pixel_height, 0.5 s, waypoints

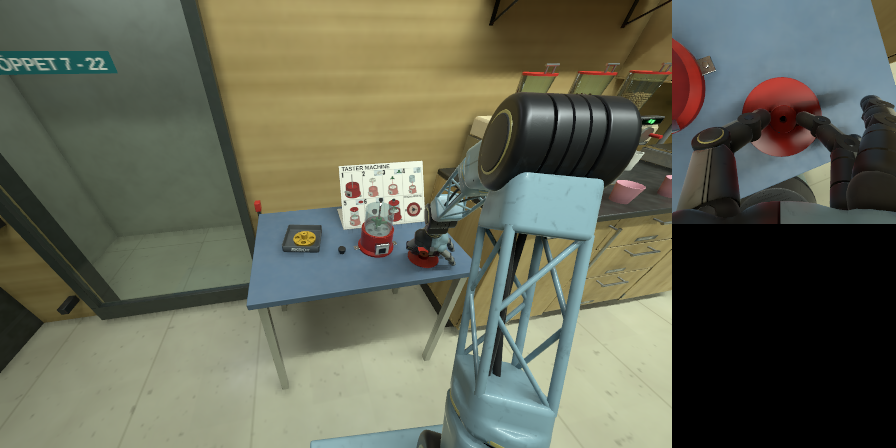R 360 664 732, 13 91 39, 97 -4 -23, 33, tips 0 -30 175, 30 105 171, 0 26 177, -30 106 171. Base. Head -6 35. Camera 701, 0 58 81, 100 0 0

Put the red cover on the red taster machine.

R425247061500499500485t500509498i500489506m500485496r500492505 B500500500
